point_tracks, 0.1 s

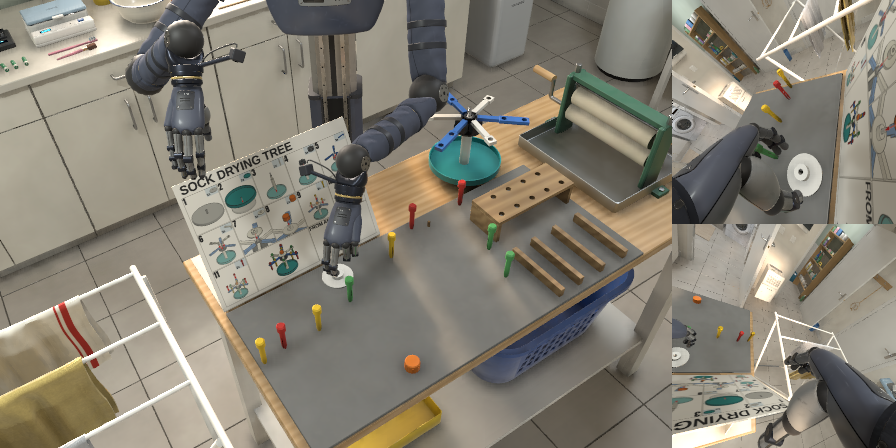R -267 -141 1278, 5 70 71, -2 71 -71, 96, tips 15 -12 123, 21 106 124, 4 106 125, -13 107 122, -28 104 102. L 3 75 1414, 5 70 71, 27 -70 67, 61, tips 15 -9 124, 24 -84 125, 7 -85 125, -10 -40 66, -21 -39 59. Base. Camera 1984, -5 -71 -71
0: (189.7, 102.8, 1.194)
1: (207.0, 135.2, 1.319)
2: (197.6, 171.7, 1.238)
3: (0.015, -0.012, 0.123)
4: (0.021, 0.106, 0.124)
5: (0.004, 0.106, 0.125)
6: (-0.013, 0.107, 0.122)
7: (-0.028, 0.104, 0.102)
10: (333.5, 218.4, 1.329)
11: (341.2, 243.5, 1.441)
12: (331.3, 270.0, 1.388)
13: (0.015, -0.009, 0.124)
14: (0.024, -0.084, 0.125)
15: (0.007, -0.085, 0.125)
16: (-0.010, -0.040, 0.066)
17: (-0.021, -0.039, 0.059)
base: (0.000, 0.000, 0.000)

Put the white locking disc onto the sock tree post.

0: (190.1, 102.4, 1.193)
1: (207.3, 134.9, 1.319)
2: (197.9, 171.3, 1.237)
10: (332.1, 225.8, 1.345)
11: (339.7, 250.5, 1.457)
12: (330.1, 276.7, 1.403)
14: (0.024, -0.085, 0.125)
16: (-0.010, -0.040, 0.065)
17: (-0.022, -0.040, 0.060)
